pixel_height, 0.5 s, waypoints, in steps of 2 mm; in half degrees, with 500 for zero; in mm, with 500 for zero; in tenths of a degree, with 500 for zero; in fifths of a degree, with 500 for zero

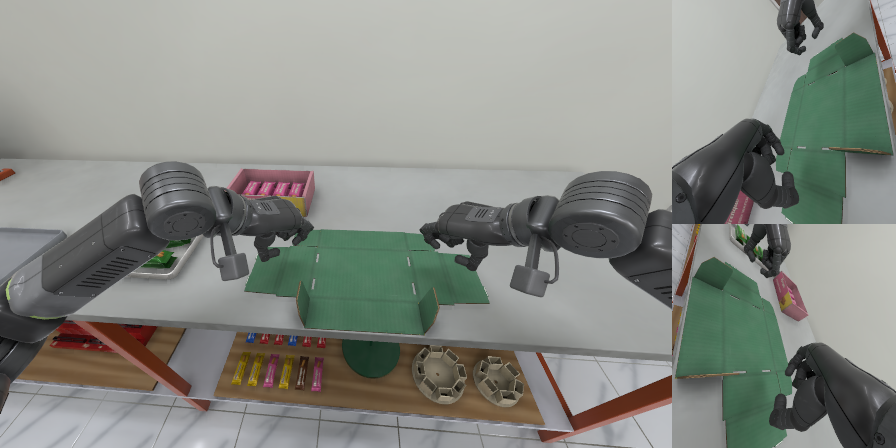R 197 355 314, 5 97 24, -74 -12 66, 16, tips 17 25 107, 17 69 108, 6 43 75, -10 40 67, -22 39 60. L -97 355 334, -2 97 24, -82 12 -55, 16, tips 17 -23 107, 18 -64 108, 6 -44 75, -10 -40 66, -21 -39 60. Base. Head 4 28. Camera 1220, -1 66 75, 100 2 0

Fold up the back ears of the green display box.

R446241425492543507489t500503499i502488498m500501499r500500499l500500500 L285235425491457493489t501493499i502509498m500500498r500500499l500500499 B500500500
